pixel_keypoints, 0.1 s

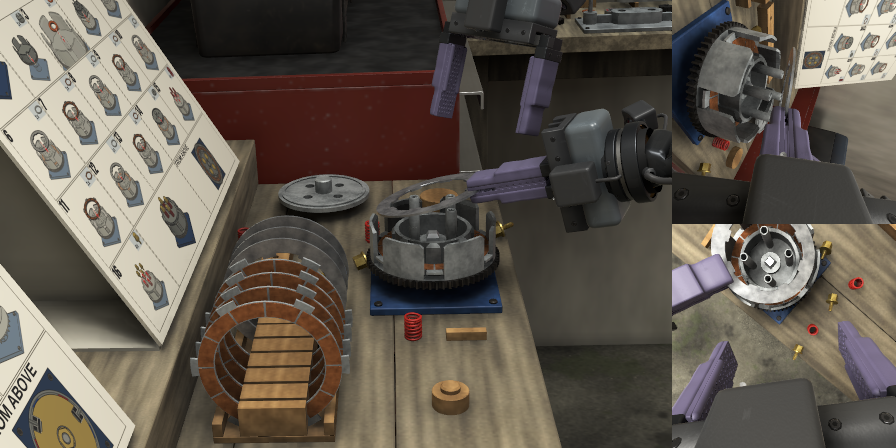R 149 -110 1037, -19 97 15, -73 -24 64, 94. L 139 -35 964, -85 12 51, -29 -92 -26, 1. Base. Camera 468, -5 -92 -40

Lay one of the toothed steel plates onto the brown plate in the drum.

R672156500 L773421502645437503649462501
